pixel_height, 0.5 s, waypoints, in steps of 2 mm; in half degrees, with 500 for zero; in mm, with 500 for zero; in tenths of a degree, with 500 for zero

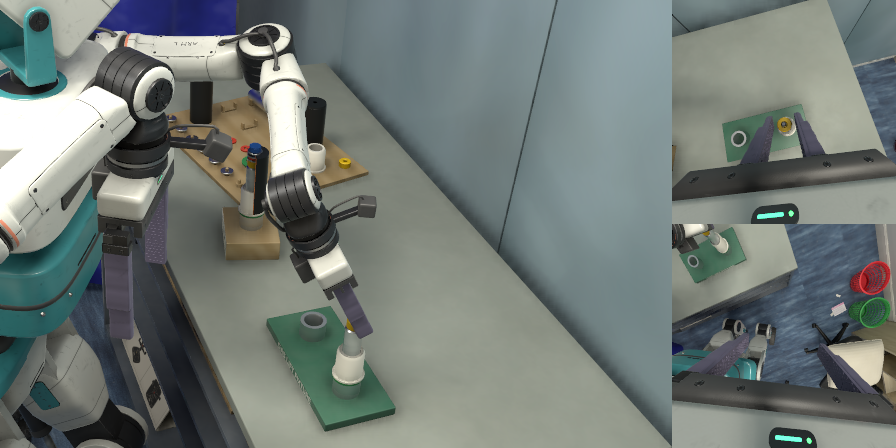R -156 713 883, 0 100 0, -12 0 -99, 128. L 123 942 1135, 43 89 13, 30 0 -95, 39. Base. Camera 1864, 5 56 82, 100 -10 0

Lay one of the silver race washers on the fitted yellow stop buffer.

R139287576 L352265493500507500500 B500500500
